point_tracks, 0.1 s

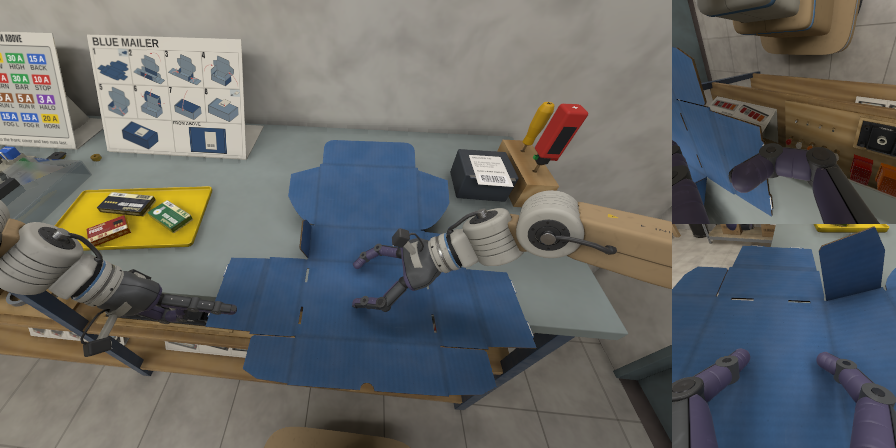R 45 108 544, -79 38 48, 6 -73 68, 65, tips 0 -41 146, 0 40 147. L -250 172 514, 50 56 67, -87 29 40, 62, tips 0 -24 95, 0 -102 129. Base. Head 6 47. Camera 1344, 0 -68 -73
0: (419.2, 260.5, 0.487)
1: (359.0, 301.7, 0.515)
2: (359.2, 262.0, 0.573)
3: (0.000, -0.041, 0.146)
4: (0.000, 0.040, 0.147)
10: (126.9, 294.1, 0.434)
11: (177.9, 324.5, 0.531)
12: (209.3, 317.2, 0.498)
13: (0.000, -0.024, 0.095)
14: (0.000, -0.102, 0.129)
base: (0.000, 0.000, 0.000)
head: (0.105, 0.821)

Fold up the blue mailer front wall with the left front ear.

0: (417.8, 264.5, 0.496)
1: (358.7, 304.6, 0.525)
2: (359.0, 265.2, 0.582)
4: (0.000, 0.041, 0.147)
10: (121.1, 328.5, 0.433)
11: (176.8, 356.6, 0.524)
12: (205.4, 349.8, 0.487)
13: (0.000, -0.024, 0.096)
14: (0.000, -0.104, 0.128)
head: (0.107, 0.820)
